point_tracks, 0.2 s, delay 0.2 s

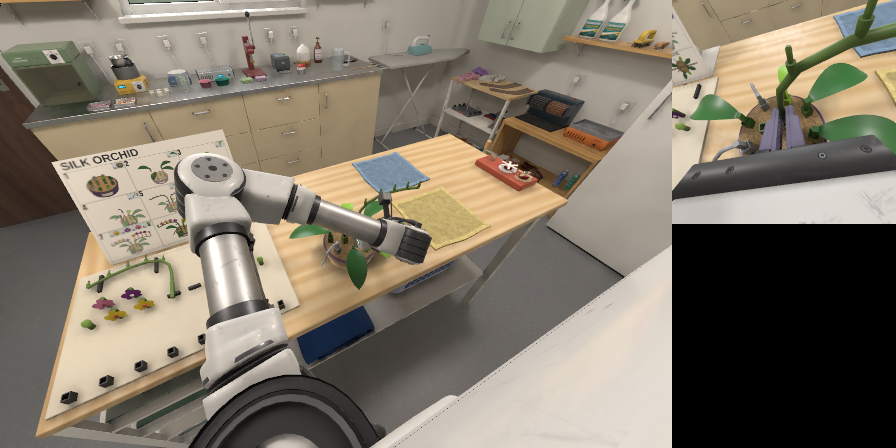R 62 4 686, -37 -16 91, 90 -32 31, 7. Base. Camera 607, 0 -70 -72
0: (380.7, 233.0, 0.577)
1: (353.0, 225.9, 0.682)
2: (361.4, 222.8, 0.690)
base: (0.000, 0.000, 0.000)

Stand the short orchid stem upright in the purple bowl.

0: (380.7, 233.0, 0.577)
1: (350.3, 226.9, 0.679)
2: (364.1, 221.9, 0.693)
